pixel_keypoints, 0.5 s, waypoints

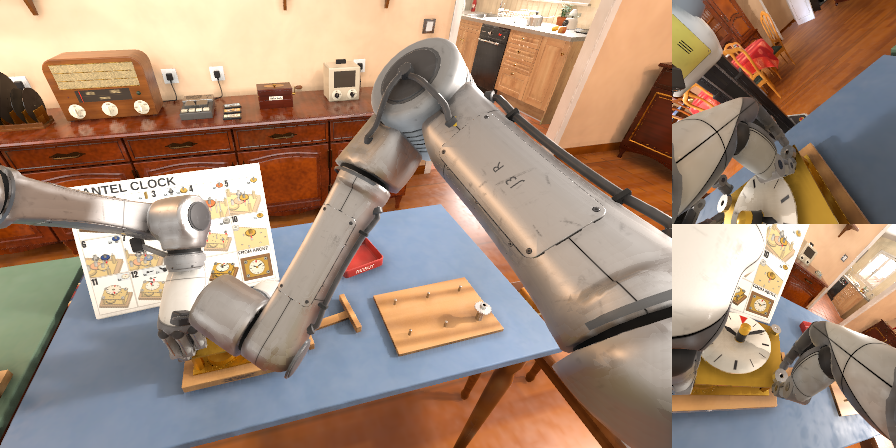R -125 197 622, 1 77 64, 20 -63 75, 11, tips 15 31 135, 16 69 135, 7 47 80, -11 44 71. L -264 220 592, 0 81 58, -14 -58 80, 10, tips 15 -30 133, 18 -67 134, 7 -47 77, -11 -44 69. Base. Camera 636, 0 -79 -61

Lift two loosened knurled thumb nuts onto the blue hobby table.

R426591503436658510432647493t502519495i503485495m500500494r500500495 L332615495351676487357685511t501484496i501510497m500500494r500499494 B500500500
